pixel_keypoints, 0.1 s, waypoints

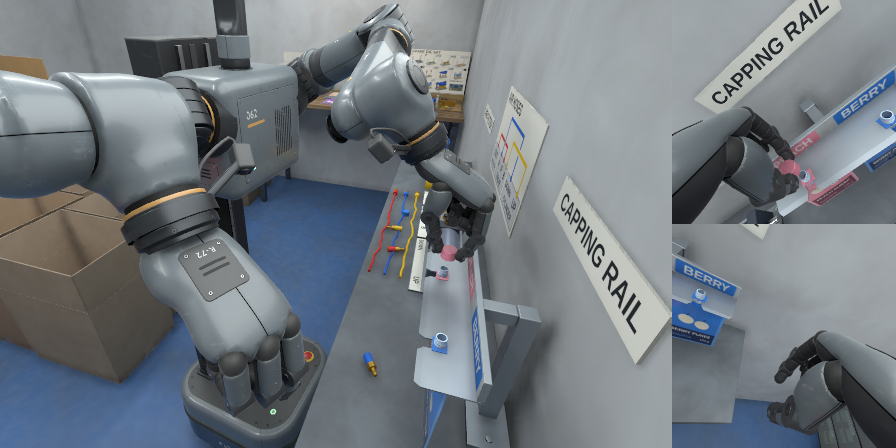R -67 132 298, -4 86 51, 74 37 -56, 13, tips 17 26 123, 25 67 125, 6 44 75, -13 40 67. L 160 31 482, -2 85 52, -96 -17 24, 5, tips 17 -31 123, 25 -62 125, 6 -45 63, -14 -43 57. Base. Camera 1358, 3 -86 -51

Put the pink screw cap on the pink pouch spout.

R409558502409704506436744497t500500500i500501500m500500500r500500500 L632414501605531499620535502t503488496i499512496m500500500r500500500 B500500500
